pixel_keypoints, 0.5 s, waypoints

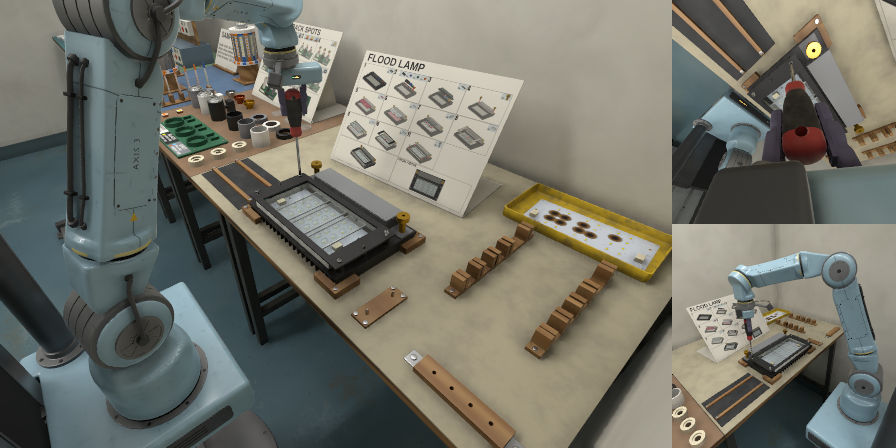R -105 -244 783, 3 79 61, 98 -15 15, 31. Base. Camera 499, -3 -79 -61

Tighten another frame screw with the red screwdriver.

R443237507440327514460327498 B500500500
